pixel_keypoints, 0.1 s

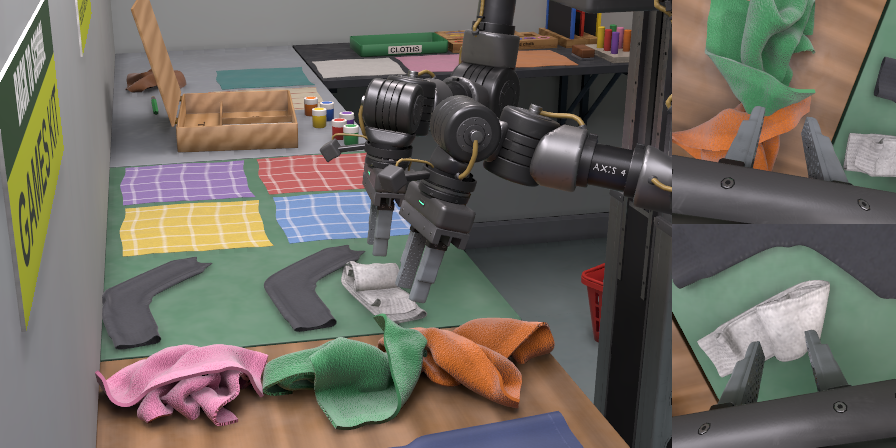R 62 27 1552, -10 95 31, -12 -32 94, 41. L 96 77 1306, -29 93 24, -30 -33 90, 37. Base. Camera 1437, -1 -94 -34

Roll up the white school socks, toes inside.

R544404516541528506534513509 L604458500 B500500500
